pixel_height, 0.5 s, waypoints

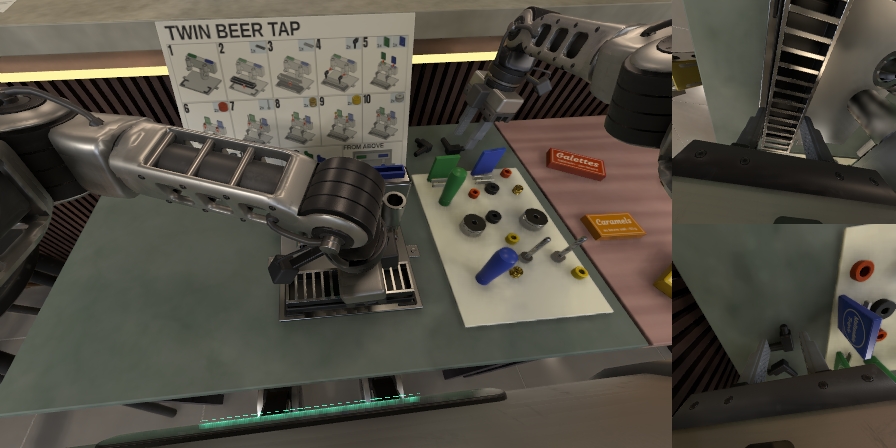R 297 392 519, -17 98 -3, 20 0 -98, 42. L 45 379 164, 19 98 10, -9 -9 99, 47. Base. Head -6 55. Camera 428, 0 82 57, 100 0 0

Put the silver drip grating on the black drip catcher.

R464136036500500500500 L365279040492500502496 B500500500 E499500
